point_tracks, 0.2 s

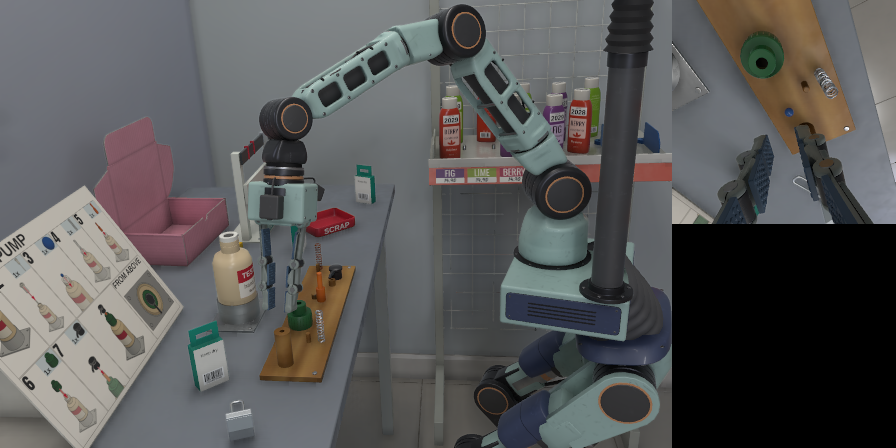R -89 116 1021, -4 99 10, 94 7 -34, 25. Base. Camera 574, -7 -93 -37
0: (281.4, 221.1, 1.009)
1: (266.2, 294.4, 1.029)
2: (292.0, 297.6, 1.013)
base: (0.000, 0.000, 0.000)

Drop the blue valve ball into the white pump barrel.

0: (282.1, 242.1, 1.010)
1: (269.8, 315.9, 1.028)
2: (297.0, 317.3, 1.018)
